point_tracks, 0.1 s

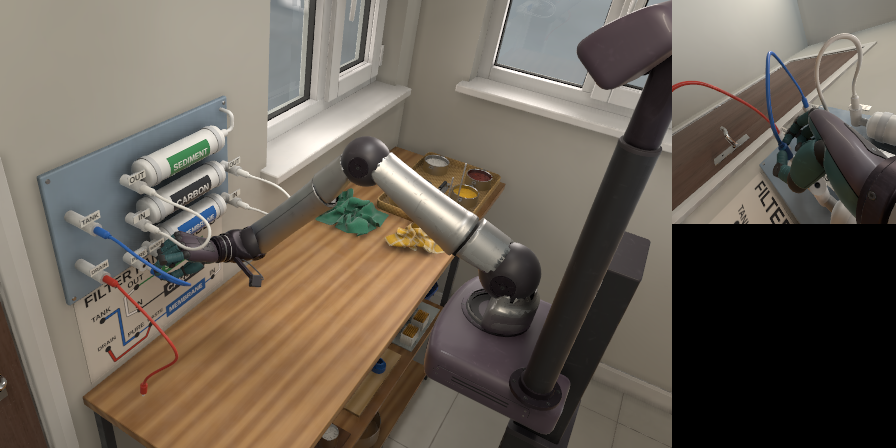R -371 106 1176, -85 50 -15, -11 -46 -88, 3, tips 18 33 107, 18 58 109, 7 45 63, -10 43 56, -22 42 50. Camera 1108, 9 -82 -57
0: (206.1, 245.2, 1.194)
1: (156.4, 277.0, 1.186)
2: (152.0, 272.6, 1.165)
3: (0.018, 0.033, 0.107)
4: (0.018, 0.058, 0.109)
5: (0.007, 0.045, 0.063)
6: (-0.010, 0.043, 0.056)
7: (-0.022, 0.042, 0.050)

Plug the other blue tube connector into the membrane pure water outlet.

0: (204.3, 244.3, 1.196)
1: (154.4, 275.9, 1.186)
2: (150.6, 272.2, 1.168)
3: (0.018, 0.044, 0.102)
4: (0.020, 0.047, 0.103)
6: (-0.010, 0.044, 0.056)
7: (-0.022, 0.042, 0.051)
